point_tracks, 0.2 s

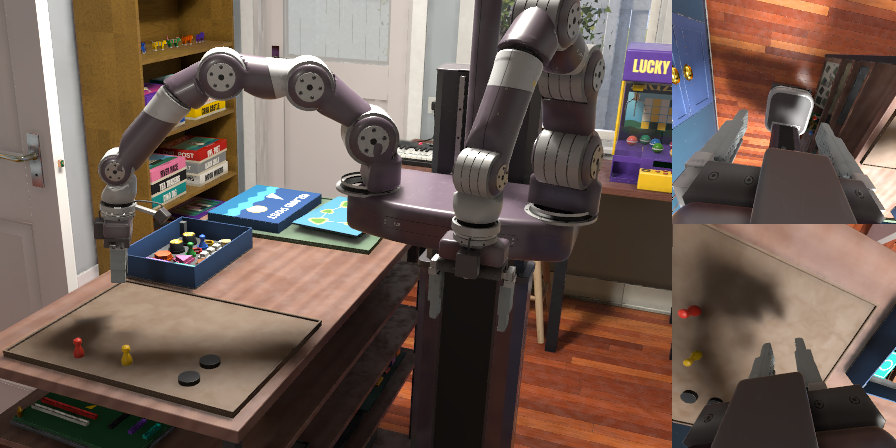R -440 99 1557, -8 94 34, -17 -35 92, 30. L 202 137 1169, -1 94 34, -92 -15 36, 94. Base. Camera 738, 2 -94 -34
0: (117.5, 216.1, 1.516)
1: (117.2, 276.8, 1.534)
2: (119.4, 266.7, 1.580)
10: (473.6, 239.7, 1.128)
11: (431.6, 306.2, 1.189)
12: (505.2, 320.3, 1.148)
base: (0.000, 0.000, 0.000)

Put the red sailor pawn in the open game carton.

0: (103.3, 226.6, 1.464)
1: (103.0, 289.5, 1.480)
2: (103.9, 278.9, 1.526)
10: (473.8, 239.6, 1.128)
11: (431.6, 306.1, 1.190)
12: (505.2, 320.3, 1.148)
